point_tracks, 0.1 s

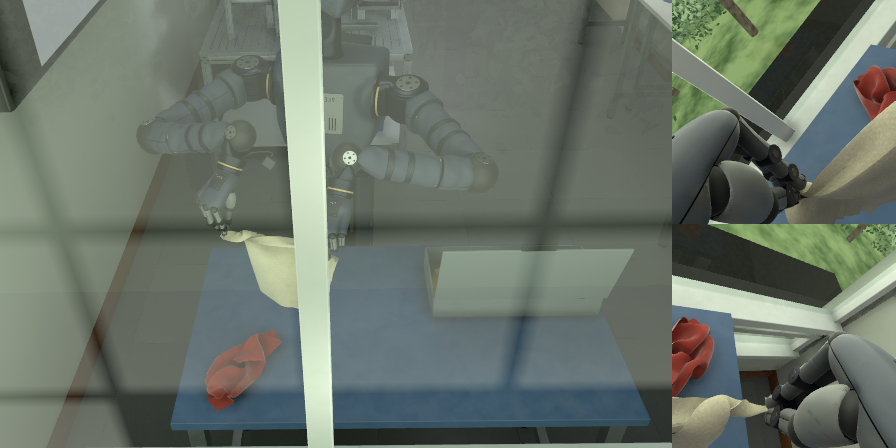R -264 11 1585, 2 80 60, -59 49 -64, 0, tips 16 41 125, 21 51 126, 5 40 122, -10 43 56, -22 42 51. L -24 65 1541, 2 79 61, 37 -57 73, 0, tips 12 -40 125, 24 -46 124, 6 -52 126, -10 -43 56, -22 -41 51. Base. Camera 1272, -2 -80 -60
0: (216.3, 185.0, 1.513)
1: (225.4, 225.5, 1.592)
2: (219.5, 229.8, 1.579)
3: (0.016, 0.041, 0.125)
4: (0.021, 0.051, 0.126)
5: (0.005, 0.040, 0.122)
6: (-0.010, 0.043, 0.056)
7: (-0.022, 0.042, 0.051)
10: (322.9, 209.2, 1.468)
11: (326.2, 249.1, 1.549)
12: (322.8, 254.3, 1.534)
13: (0.012, -0.040, 0.125)
14: (0.024, -0.046, 0.124)
15: (0.006, -0.052, 0.126)
16: (-0.010, -0.043, 0.056)
17: (-0.022, -0.041, 0.051)
base: (0.000, 0.000, 0.000)

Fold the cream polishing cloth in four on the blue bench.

0: (216.2, 185.0, 1.513)
1: (225.4, 225.5, 1.592)
2: (219.4, 229.7, 1.579)
3: (0.019, 0.071, 0.111)
4: (0.019, 0.034, 0.119)
5: (0.004, 0.034, 0.117)
7: (-0.021, 0.041, 0.051)
10: (322.9, 209.2, 1.468)
11: (326.2, 249.1, 1.549)
12: (322.9, 254.3, 1.534)
13: (0.019, -0.071, 0.110)
14: (0.019, -0.034, 0.118)
15: (0.005, -0.037, 0.117)
17: (-0.021, -0.041, 0.052)
